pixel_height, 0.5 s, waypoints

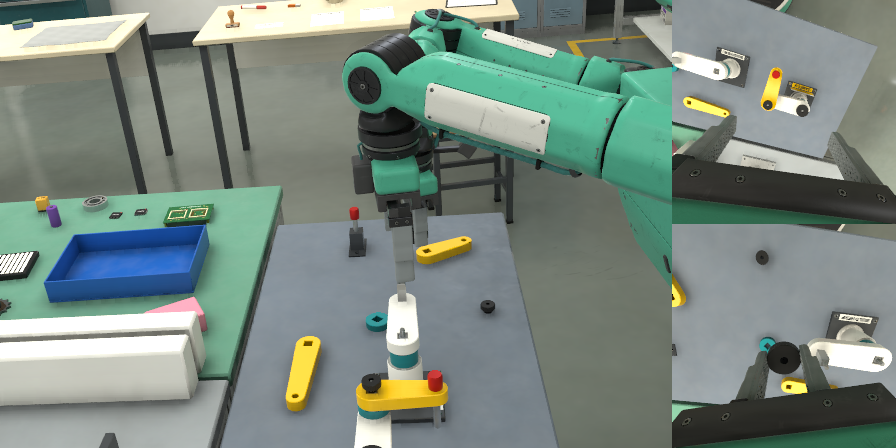R 67 681 1219, 0 100 0, 24 0 -97, 36. L 25 489 851, 0 100 0, 5 0 -100, 110. Base. Camera 888, -5 47 88, 100 10 0

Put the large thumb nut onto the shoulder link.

R398264247500446501490 L398244399500500500500 B500500500
